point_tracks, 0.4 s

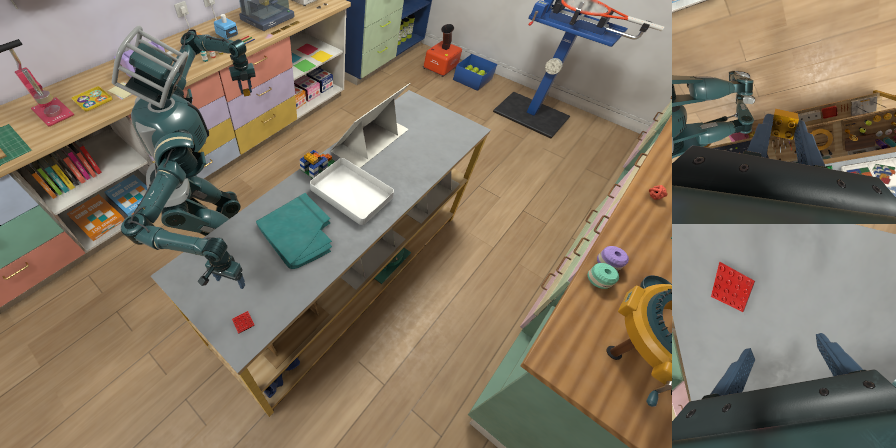R -383 207 1354, 1 61 80, -95 -26 20, 86. L -439 -652 1824, -1 61 79, 94 -27 22, 30. Base. Camera 2114, 1 -60 -80
0: (221.1, 263.0, 1.258)
1: (242.5, 284.5, 1.343)
2: (216.4, 276.1, 1.365)
10: (240.4, 66.2, 1.729)
11: (250.2, 88.4, 1.830)
12: (240.0, 90.3, 1.819)
base: (0.000, 0.000, 0.000)

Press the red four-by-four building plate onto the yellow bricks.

0: (221.4, 262.7, 1.258)
1: (242.7, 284.3, 1.343)
2: (216.6, 275.9, 1.364)
10: (240.7, 66.2, 1.730)
11: (249.5, 88.6, 1.830)
12: (241.0, 90.2, 1.820)
base: (-0.019, -0.010, 0.000)
